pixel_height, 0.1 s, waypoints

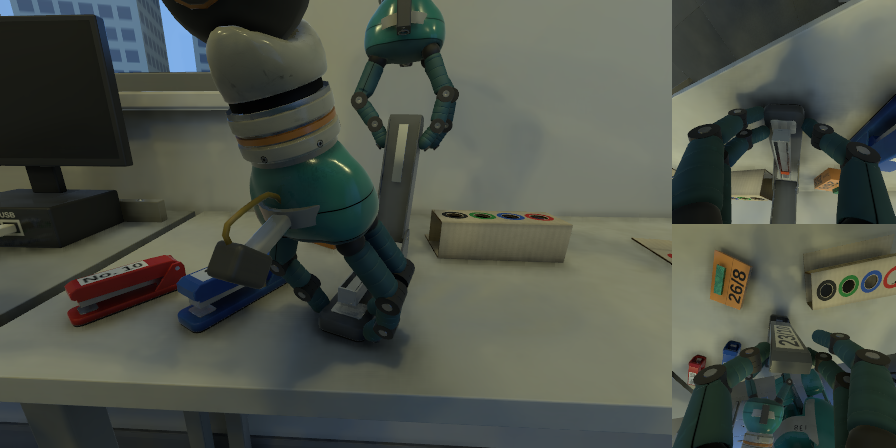R 79 11 380, 1 99 -16, 98 -4 -21, 38, tips 0 -22 144, 12 39 147, -12 27 150. L 8 149 226, 23 93 28, -86 6 50, 37, tips 0 28 145, 12 -29 147, -12 -23 145. Base. Head -15 18. Camera 170, 0 31 95, 100 0 0

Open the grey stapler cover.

R400135159500500500486t500499501i500500500m500494499 L345305021500501502486t500494499i500506499m500502500 B501501500 E500499
